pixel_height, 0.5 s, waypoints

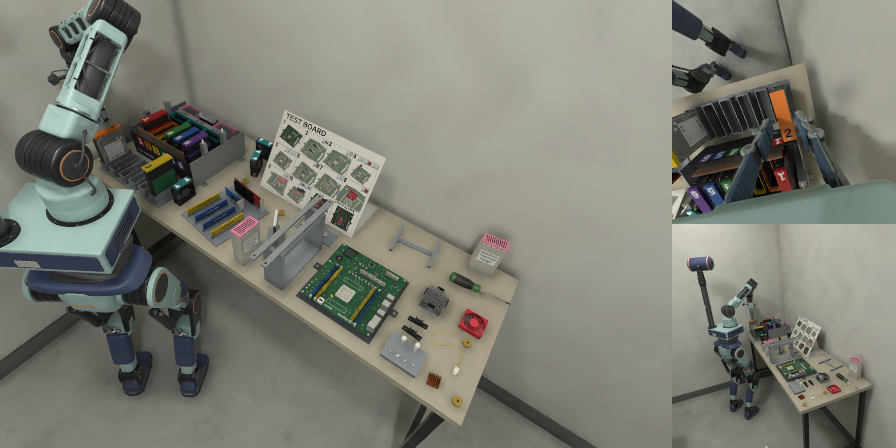R -739 811 1166, 0 100 0, -83 0 55, 41. Base. Camera 1009, 8 73 68, 99 -11 0

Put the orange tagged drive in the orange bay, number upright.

R104129154499500501500 B500500500
